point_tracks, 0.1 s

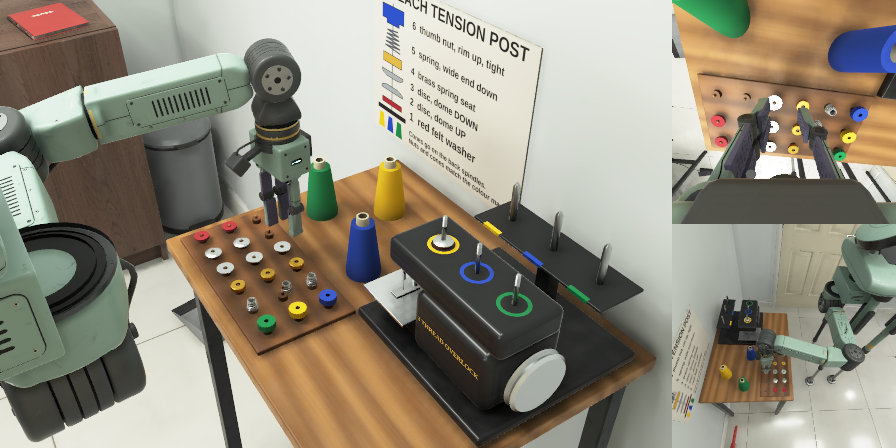R -77 -10 1092, 4 81 59, 61 45 -65, 36. Base. Camera 715, -3 -80 -59
0: (278.9, 149.8, 1.021)
1: (275.7, 209.1, 1.110)
2: (295.8, 224.9, 1.073)
base: (0.000, 0.000, 0.000)

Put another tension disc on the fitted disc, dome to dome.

0: (273.7, 162.7, 1.042)
1: (270.5, 219.5, 1.132)
2: (290.4, 235.3, 1.096)
